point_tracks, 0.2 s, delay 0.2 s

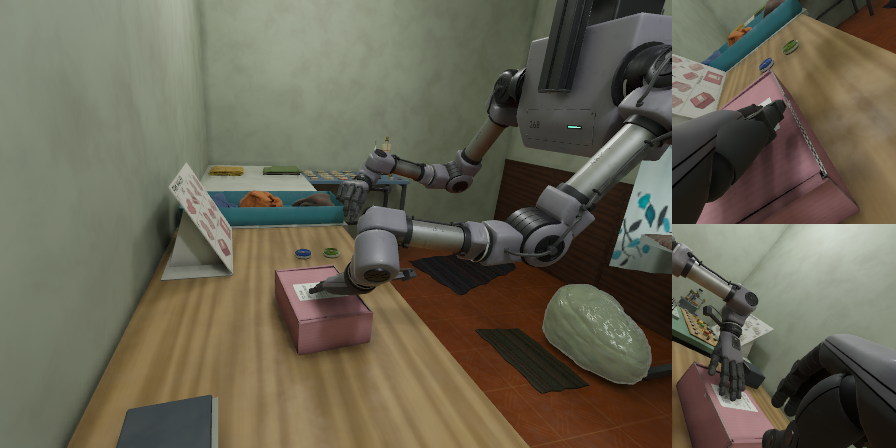R 44 -26 1030, -28 90 -34, -23 -40 -89, 21, tips 15 29 125, 22 64 126, 5 65 126, -11 40 66, -27 38 59. L 26 204 756, -8 94 33, 39 34 -86, 32, tips 55 -104 74, 30 -144 96, 5 -157 97, -20 -146 95, -44 -123 85. Base. Camera 1256, 6 -95 -31
0: (360.5, 178.9, 1.071)
1: (351.6, 217.1, 1.048)
2: (348.8, 211.2, 1.012)
3: (0.015, 0.029, 0.125)
4: (0.022, 0.064, 0.126)
5: (0.005, 0.065, 0.126)
6: (-0.011, 0.040, 0.066)
7: (-0.027, 0.038, 0.059)
10: (352.5, 268.1, 0.716)
11: (352.4, 325.4, 0.734)
12: (342.3, 311.5, 0.779)
13: (0.055, -0.104, 0.074)
14: (0.030, -0.144, 0.096)
15: (0.005, -0.157, 0.097)
16: (-0.020, -0.146, 0.095)
17: (-0.044, -0.123, 0.085)
base: (0.000, 0.000, 0.000)

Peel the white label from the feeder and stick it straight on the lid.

0: (360.6, 178.9, 1.071)
1: (352.1, 218.1, 1.056)
2: (348.4, 209.9, 1.006)
3: (0.015, 0.020, 0.125)
4: (0.023, 0.074, 0.126)
5: (0.005, 0.075, 0.126)
10: (356.4, 250.1, 0.700)
11: (357.0, 308.9, 0.718)
12: (346.8, 297.4, 0.758)
14: (0.030, -0.143, 0.098)
15: (0.005, -0.149, 0.107)
16: (-0.020, -0.143, 0.099)
17: (-0.044, -0.124, 0.084)
